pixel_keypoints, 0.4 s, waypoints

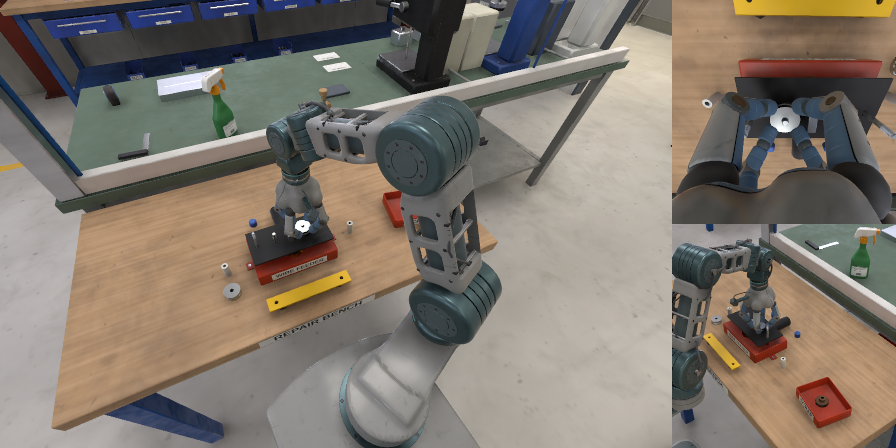R -85 2 766, 0 65 76, -93 -27 23, 34, tips 0 -25 157, 27 0 157, 0 27 157, -26 0 157. Base. Camera 685, 0 -65 -76

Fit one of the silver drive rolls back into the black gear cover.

R462451507478507505456497508t500494500i506500500m500506500r494500500 B501500500
